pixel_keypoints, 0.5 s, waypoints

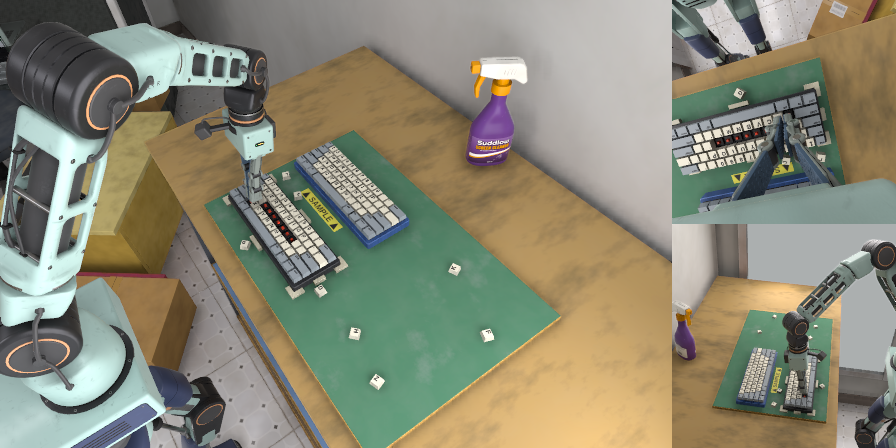R -173 -69 1000, -5 70 72, -55 -62 56, 3. Base. Camera 1754, -8 -63 -77

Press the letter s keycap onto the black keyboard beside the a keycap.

R413393512421463514417455511 B500500500
